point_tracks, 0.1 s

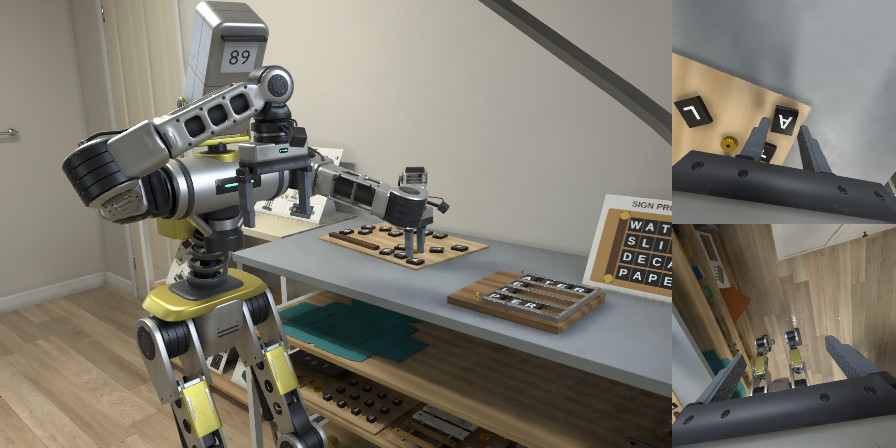R -97 -18 969, 4 97 24, -70 20 -68, 110. L 224 78 1628, 4 97 24, -69 20 -69, 40. Base. Camera 519, -4 -97 -24
0: (272.5, 140.4, 0.940)
1: (305.6, 205.3, 1.013)
2: (245.7, 219.5, 0.924)
10: (414.1, 209.1, 1.599)
11: (407.8, 253.0, 1.607)
12: (420.5, 248.0, 1.649)
base: (0.000, 0.000, 0.000)

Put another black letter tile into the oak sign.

0: (272.3, 140.4, 0.940)
1: (305.4, 205.3, 1.013)
2: (245.5, 219.5, 0.924)
10: (414.1, 209.8, 1.600)
11: (407.8, 253.7, 1.608)
12: (420.5, 248.7, 1.650)
